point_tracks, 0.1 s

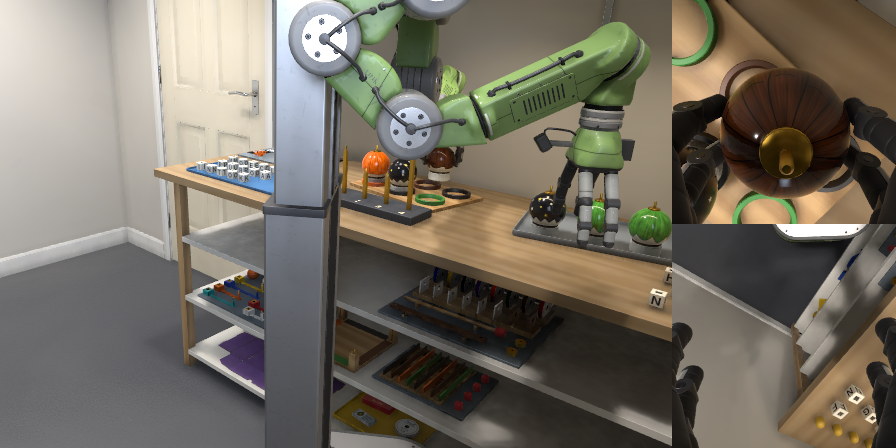R 389 -3 881, -4 94 33, 12 -32 94, 126, tips 18 -74 147, 18 74 147, -18 74 147, -18 -74 147. L 330 -205 1747, 1 82 58, 98 10 -16, 80, tips 18 49 147, 18 -47 147, -18 -47 147, -18 48 147. Base. Camera 478, 4 -94 -33
0: (594.5, 146.1, 0.842)
1: (594.9, 236.7, 0.813)
2: (567.3, 207.3, 0.950)
3: (0.018, -0.074, 0.147)
4: (0.018, 0.074, 0.147)
5: (-0.018, 0.074, 0.147)
6: (-0.018, -0.074, 0.147)
10: (443.5, 122.7, 1.678)
11: (455.8, 159.1, 1.740)
12: (423.7, 156.6, 1.755)
13: (0.018, 0.049, 0.147)
14: (0.018, -0.047, 0.147)
15: (-0.018, -0.047, 0.147)
16: (-0.018, 0.048, 0.147)
base: (0.000, 0.000, 0.000)

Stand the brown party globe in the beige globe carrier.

10: (434.6, 122.9, 1.697)
11: (444.1, 158.3, 1.763)
12: (417.2, 156.5, 1.772)
13: (0.018, 0.041, 0.147)
14: (0.018, -0.030, 0.146)
15: (-0.018, -0.033, 0.146)
16: (-0.018, 0.030, 0.146)
